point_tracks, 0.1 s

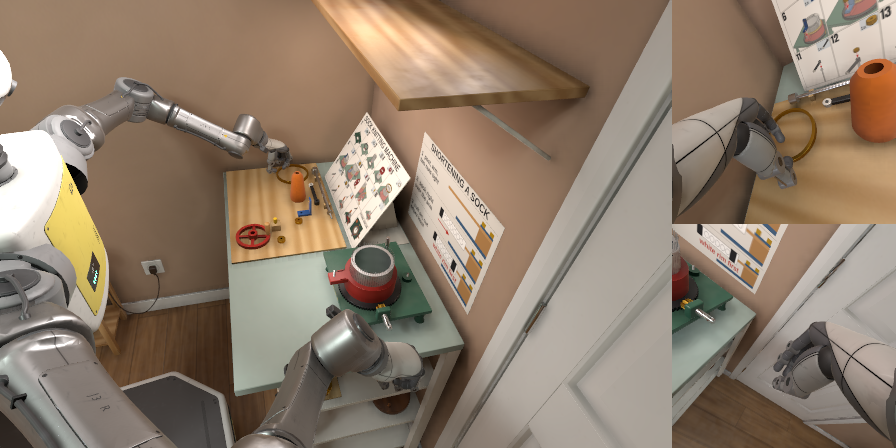R 108 306 771, -4 76 65, 97 -14 22, 7, tips 17 39 135, 26 62 136, 7 62 135, -10 43 72. L -214 -203 1500, -4 75 66, -73 43 -53, 14, tips 16 -30 123, 18 -72 124, 7 -47 80, -11 -43 71. Base. Camera 898, 4 -75 -66
0: (399.2, 346.6, 0.693)
1: (384.0, 382.3, 0.769)
2: (396.9, 379.2, 0.774)
3: (0.017, 0.039, 0.135)
4: (0.026, 0.062, 0.136)
5: (0.007, 0.062, 0.135)
6: (-0.010, 0.043, 0.072)
10: (276.5, 140.9, 1.421)
11: (274.8, 170.7, 1.491)
12: (281.9, 167.5, 1.509)
13: (0.016, -0.030, 0.123)
14: (0.018, -0.072, 0.124)
15: (0.007, -0.047, 0.080)
16: (-0.011, -0.043, 0.071)
base: (0.000, 0.000, 0.000)

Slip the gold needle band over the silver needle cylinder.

0: (399.3, 346.6, 0.693)
1: (384.2, 382.3, 0.769)
2: (396.8, 379.3, 0.774)
3: (0.016, 0.039, 0.135)
10: (276.9, 144.7, 1.431)
11: (275.1, 174.1, 1.501)
12: (282.2, 170.9, 1.519)
14: (0.017, -0.072, 0.124)
